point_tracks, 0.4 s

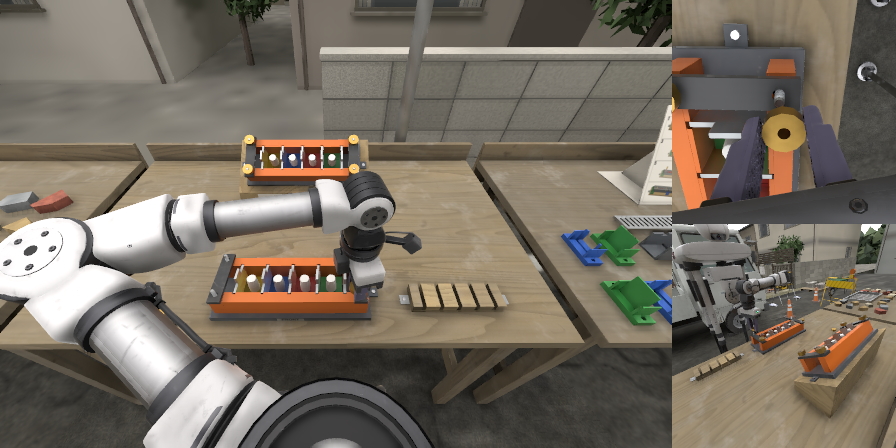R 42 125 528, -1 70 71, 24 69 -68, 29. Base. Head 0 45. Camera 572, 0 -71 -71
0: (360.3, 247.1, 0.443)
1: (352.4, 275.3, 0.544)
2: (359.5, 296.0, 0.511)
base: (0.000, 0.000, 0.000)
head: (0.000, 0.786)

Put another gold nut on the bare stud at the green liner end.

0: (364.5, 247.1, 0.445)
1: (356.3, 276.3, 0.545)
2: (362.7, 294.4, 0.516)
